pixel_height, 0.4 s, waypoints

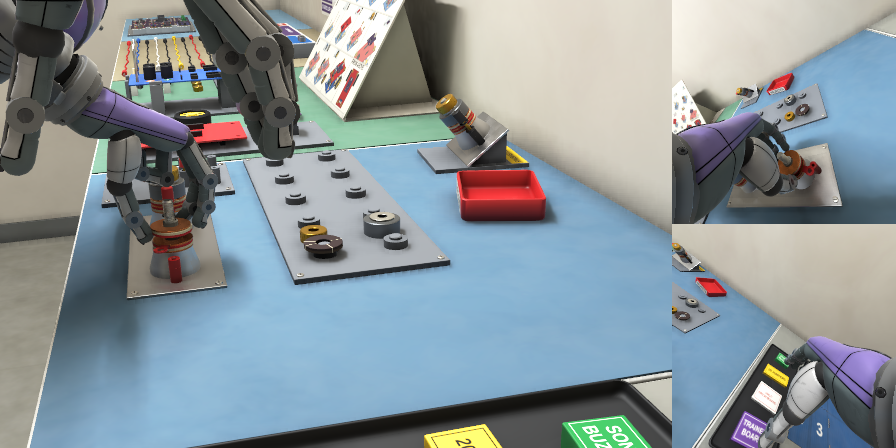R -95 92 381, 0 100 0, 97 0 22, 96, tips 15 -12 123, 21 106 124, 4 106 125, -13 107 122. L -173 259 728, 4 100 2, -82 5 -57, 31, tips 15 -26 125, 25 -78 123, 5 -67 126, -10 -43 56. Base. Camera 302, -1 34 94, 100 4 0

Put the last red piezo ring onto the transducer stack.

R145137210 L164225040500500500505t500503500i500497500m500498500r500500500 B500500500
